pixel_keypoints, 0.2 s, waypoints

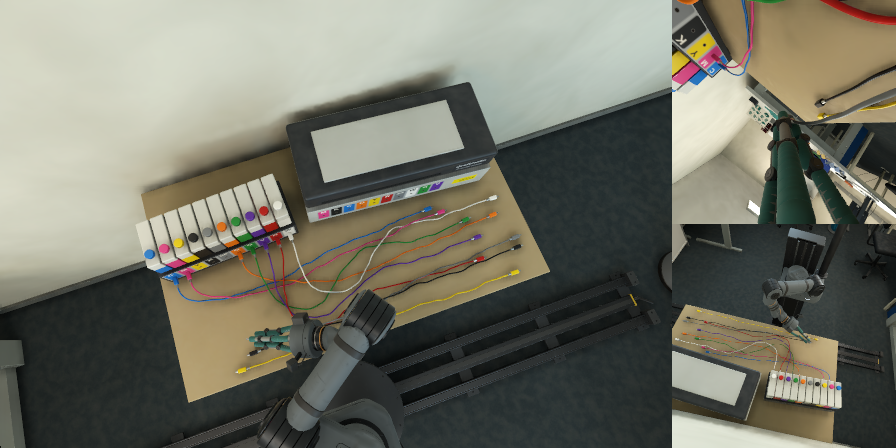R -227 331 1165, -90 13 43, 44 24 86, 16. Base. Camera 1303, -1 -27 -96

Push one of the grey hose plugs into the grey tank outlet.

R451664501415656510419657498 B500500500
